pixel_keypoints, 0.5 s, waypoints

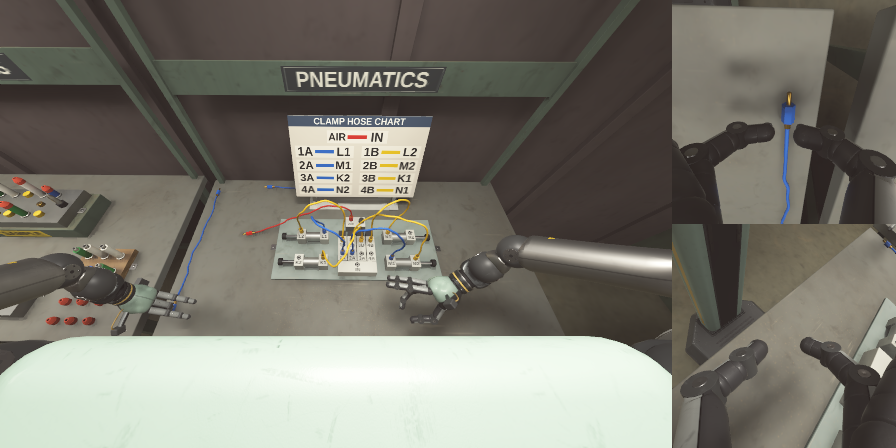R 210 250 639, -73 61 31, -63 -78 5, 29, tips 0 -24 145, 23 103 129, 0 23 146, -23 103 129. L -561 273 725, 5 56 83, -100 -2 8, 15, tips 0 17 129, 23 -102 129, 0 -16 131, -23 -102 130. Base. Head 0 57. Camera 817, 0 -54 -84

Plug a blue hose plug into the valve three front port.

R609597501578639500567619500t500500500i500500500m500500500r500500500 L311608501332624501345624500t500501499i500501500m500500500r500501501 B499537500 E501500
